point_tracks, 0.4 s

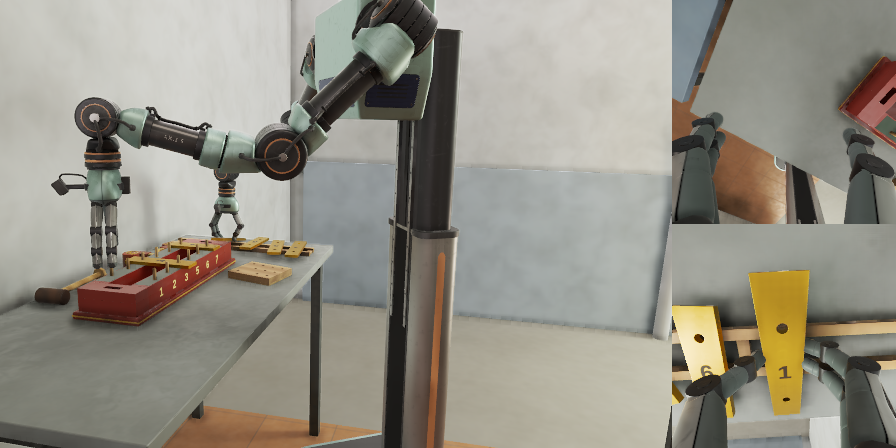R -391 45 1839, -4 98 21, -98 -8 20, 38, tips 0 -28 145, 12 27 146, -12 27 147. L -413 46 937, -2 98 20, -30 -20 93, 126, tips 0 75 145, 12 -74 147, -12 -74 147. Base. Camera 1222, 2 -98 -20
0: (225.8, 202.6, 1.814)
1: (233.4, 236.4, 1.833)
2: (218.3, 234.9, 1.845)
3: (0.000, -0.028, 0.145)
4: (0.012, 0.027, 0.146)
5: (-0.012, 0.027, 0.147)
10: (103.7, 182.6, 0.913)
11: (112.4, 239.1, 1.005)
12: (103.8, 258.5, 0.868)
13: (0.000, 0.075, 0.145)
14: (0.012, -0.074, 0.147)
15: (-0.012, -0.074, 0.147)
base: (0.000, 0.000, 0.000)

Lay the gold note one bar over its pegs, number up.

0: (224.0, 201.7, 1.798)
1: (229.7, 235.6, 1.819)
2: (218.4, 234.5, 1.827)
3: (0.000, -0.003, 0.135)
4: (0.012, 0.009, 0.140)
5: (-0.012, 0.008, 0.141)
10: (103.8, 182.7, 0.912)
11: (112.4, 239.3, 1.004)
12: (103.8, 258.7, 0.868)
